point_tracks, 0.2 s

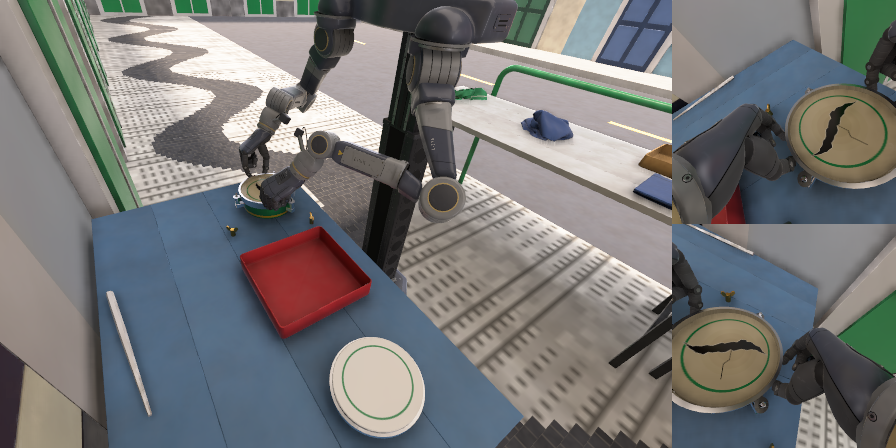R -254 -162 979, 6 89 46, -86 28 -43, 16, tips 13 25 124, 15 68 126, 6 43 75, -10 40 66, -22 39 59. L -172 -58 864, -18 58 79, 90 -22 36, 15, tips 13 -25 124, 15 -68 125, 6 -43 74, -10 -40 66, -21 -39 59. Base. Camera 577, 7 -77 -64
0: (249.5, 135.2, 0.924)
1: (261.8, 171.8, 0.987)
2: (251.0, 174.2, 0.972)
3: (0.013, 0.025, 0.124)
4: (0.015, 0.068, 0.126)
5: (0.006, 0.043, 0.075)
6: (-0.010, 0.040, 0.066)
7: (-0.022, 0.039, 0.059)
10: (275.5, 172.8, 0.768)
11: (280.7, 201.6, 0.870)
12: (268.5, 204.0, 0.857)
13: (0.013, -0.025, 0.124)
14: (0.015, -0.068, 0.125)
15: (0.006, -0.043, 0.074)
16: (-0.010, -0.040, 0.066)
17: (-0.021, -0.039, 0.059)
base: (0.000, 0.000, 0.000)

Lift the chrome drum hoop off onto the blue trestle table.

0: (250.1, 135.5, 0.923)
1: (262.4, 172.3, 0.985)
2: (251.7, 174.6, 0.969)
3: (0.016, 0.026, 0.124)
7: (-0.021, 0.040, 0.060)
10: (275.4, 171.9, 0.770)
11: (280.5, 200.5, 0.872)
12: (268.5, 202.9, 0.860)
13: (0.015, -0.025, 0.124)
17: (-0.020, -0.039, 0.059)
